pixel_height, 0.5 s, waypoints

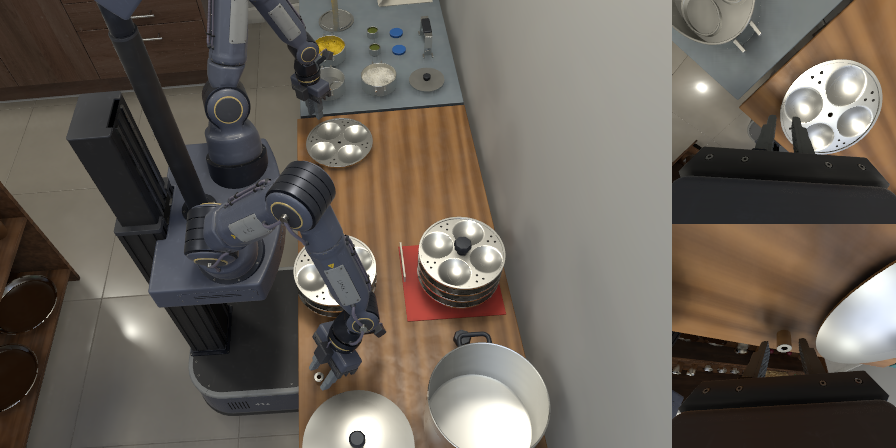R -127 1246 488, -44 87 -24, 49 0 -87, 42. L -150 1205 1265, 4 100 -4, 73 -6 -68, 22. Base. Camera 1276, -6 81 58, 100 7 0

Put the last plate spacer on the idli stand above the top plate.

R320375021500500500460 L314111071 B500500500
